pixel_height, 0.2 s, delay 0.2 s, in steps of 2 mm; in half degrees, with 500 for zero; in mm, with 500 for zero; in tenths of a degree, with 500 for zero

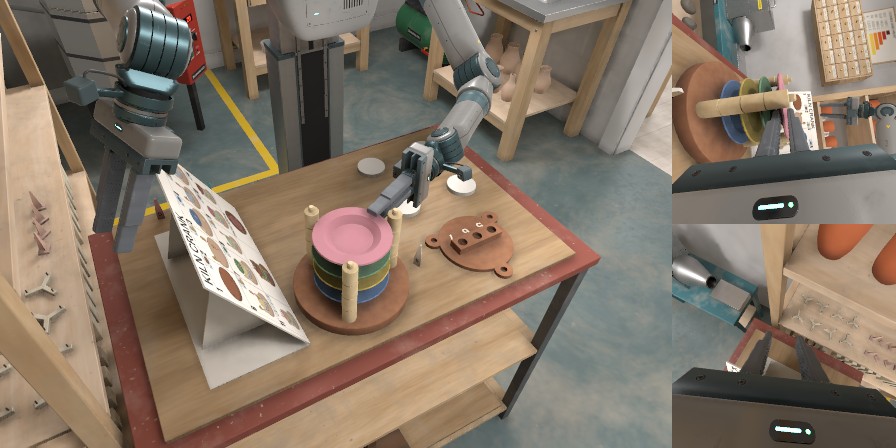R -306 479 468, -35 86 -37, -73 0 69, 44. L 71 653 687, -63 4 -77, -3 -100 -3, 14. Base. Camera 1640, 0 70 71, 100 1 0

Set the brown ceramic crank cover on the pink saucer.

R170228569502486498517 L382203497502500499500 B500500500
